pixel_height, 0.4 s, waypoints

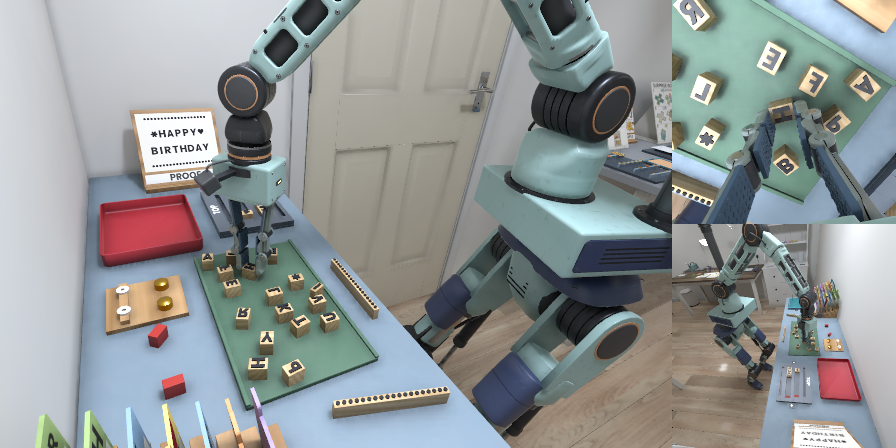R -109 384 546, 0 100 -1, -95 1 31, 23. Base. Camera 427, 4 48 87, 100 -9 0

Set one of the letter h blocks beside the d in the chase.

R251257045499500500490 B500499500
